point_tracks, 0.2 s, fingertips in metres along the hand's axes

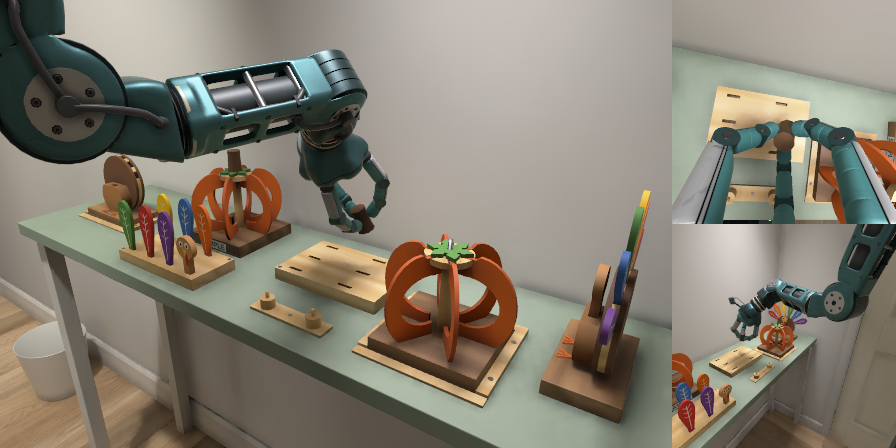R 34 -16 730, 35 69 64, 58 37 -72, 19, tips 0 -16 151, 16 9 152, -16 9 152. Base. Camera 381, -1 -93 -37
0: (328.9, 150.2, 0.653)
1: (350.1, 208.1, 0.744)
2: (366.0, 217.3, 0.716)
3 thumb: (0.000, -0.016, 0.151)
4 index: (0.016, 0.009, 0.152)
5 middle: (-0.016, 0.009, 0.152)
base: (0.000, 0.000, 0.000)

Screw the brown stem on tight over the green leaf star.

0: (335.3, 150.1, 0.639)
1: (359.2, 210.9, 0.724)
2: (371.2, 214.8, 0.708)
3 thumb: (0.000, -0.005, 0.146)
4 index: (0.001, 0.001, 0.144)
5 middle: (-0.001, 0.001, 0.144)
